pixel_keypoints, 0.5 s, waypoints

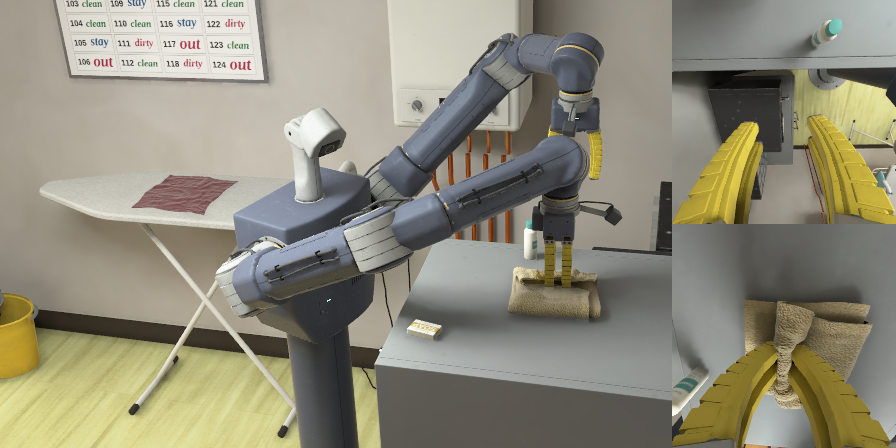R 412 104 1785, 8 89 44, -25 45 -86, 7. L 481 -103 1951, 8 89 45, -97 -3 24, 60. Camera 946, -8 -89 -44

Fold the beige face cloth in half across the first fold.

R721496500720572506719593493 L736340500716422500753423500
